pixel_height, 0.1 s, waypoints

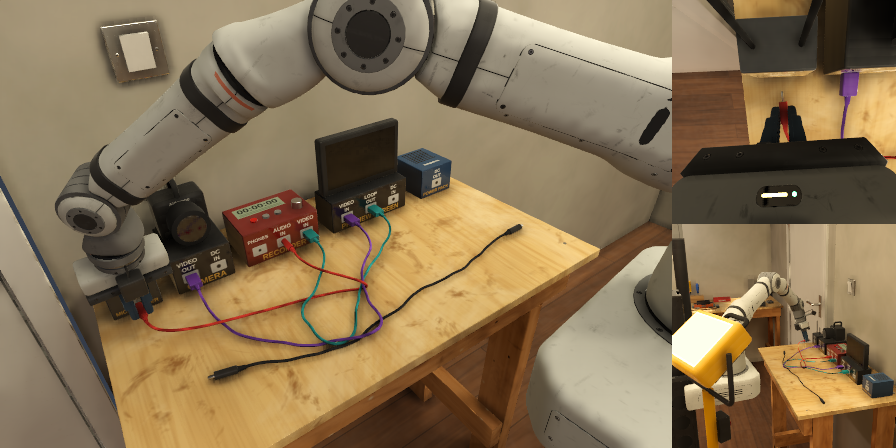R -327 452 502, -14 97 22, 82 -1 57, 10. Base. Camera 500, -3 53 84, 100 6 0

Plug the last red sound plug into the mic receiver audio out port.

R137309040500505501490 B499500500
